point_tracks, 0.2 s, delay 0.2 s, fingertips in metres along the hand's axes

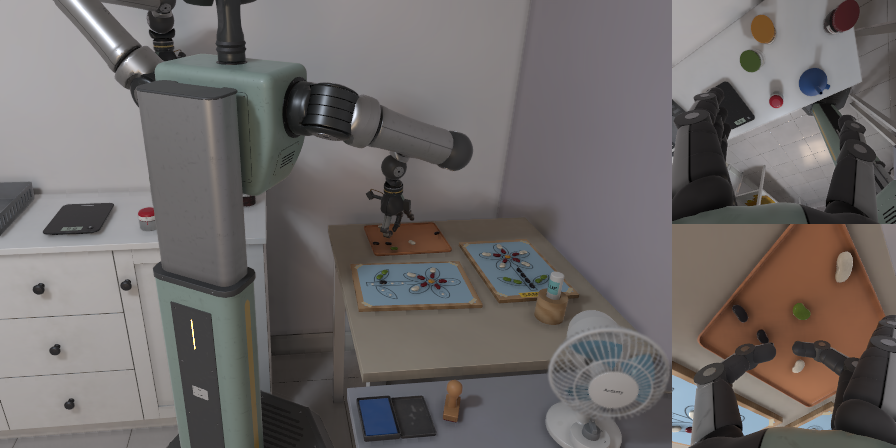R 181 30 1770, 3 86 51, 51 -45 73, 17, tips 0 -18 129, 23 101 130, 0 16 131, -23 102 129. L -514 -386 1706, -1 90 44, 91 20 -37, 126, tips 0 76 145, 23 -74 147, 0 -74 147, -23 -74 147. Base. Camera 839, 1 -90 -44
0: (392.1, 199.3, 1.709)
1: (388.8, 234.9, 1.757)
2: (393.8, 229.7, 1.784)
3 thumb: (0.000, -0.018, 0.129)
4 index: (0.023, 0.101, 0.130)
5 middle: (0.000, 0.016, 0.131)
6 ring: (-0.023, 0.102, 0.129)
10: (164.3, 58.4, 1.654)
11: (188.1, 101.0, 1.679)
12: (150.6, 95.7, 1.733)
13 thumb: (0.000, 0.076, 0.145)
14 index: (0.023, -0.074, 0.147)
15 middle: (0.000, -0.074, 0.147)
16 ring: (-0.023, -0.074, 0.147)
base: (0.000, 0.000, 0.000)

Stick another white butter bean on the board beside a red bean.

0: (383.2, 190.5, 1.780)
1: (380.6, 224.8, 1.829)
2: (385.4, 219.8, 1.856)
4 index: (0.023, 0.103, 0.129)
5 middle: (0.000, 0.017, 0.131)
6 ring: (-0.023, 0.103, 0.129)
10: (164.1, 58.5, 1.654)
11: (187.9, 101.0, 1.680)
12: (150.4, 95.8, 1.734)
